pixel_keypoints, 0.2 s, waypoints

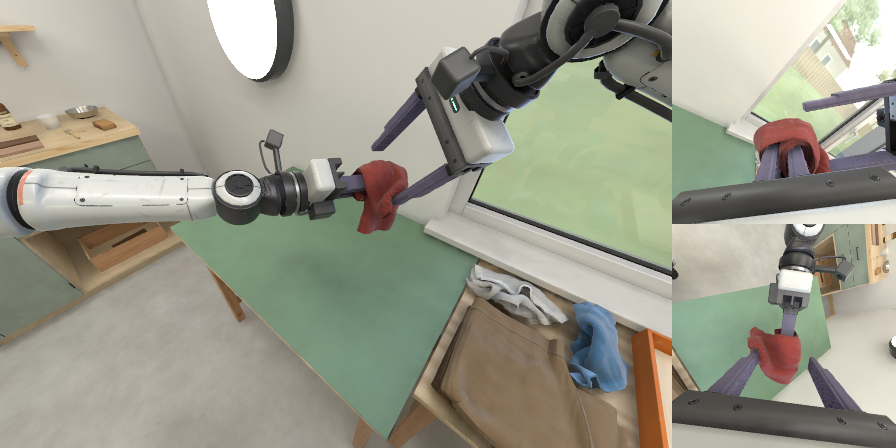R 89 -87 400, -38 29 88, -26 -94 20, 89. L 92 -76 454, 88 -16 44, 40 -25 -88, 10. Base. Head 0 41. Camera 629, 0 -75 -66

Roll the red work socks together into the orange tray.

R599350454552466470534378464 L490447499553432494542444505 B500500500
